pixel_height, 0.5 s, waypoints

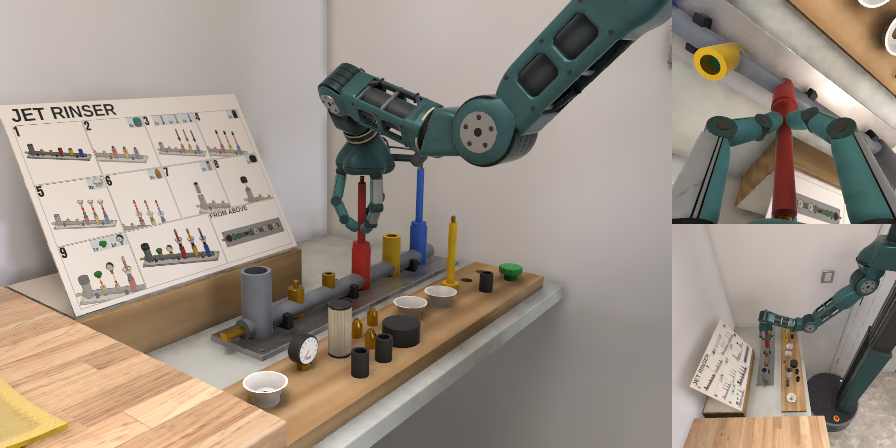R 47 275 1073, -3 100 0, -57 -1 -82, 6, tips 0 -10 149, 10 6 150, -11 6 150. Base. Camera 382, 0 25 97, 100 0 0

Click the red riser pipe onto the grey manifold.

R361221110499500499531t500529479i463478463m537478464 B500500500
